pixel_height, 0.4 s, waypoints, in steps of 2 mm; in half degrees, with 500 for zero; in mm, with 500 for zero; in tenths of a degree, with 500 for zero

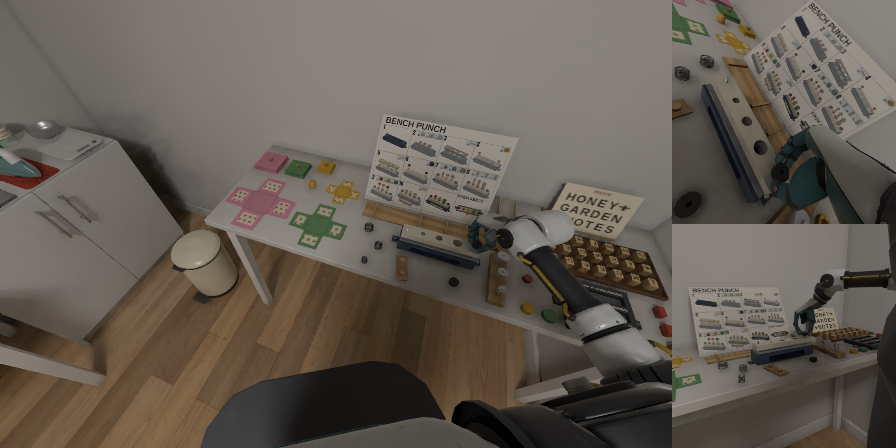R 411 630 447, 1 100 0, -17 0 99, 20, tips 15 27 124, 24 62 125, 6 62 125, -10 43 56, -22 42 51. Base. Camera 1517, 0 77 64, 100 0 0

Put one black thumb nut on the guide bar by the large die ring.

R476243442500500501484t502530489i498485495m499484493r500500500l500500500 B500500500
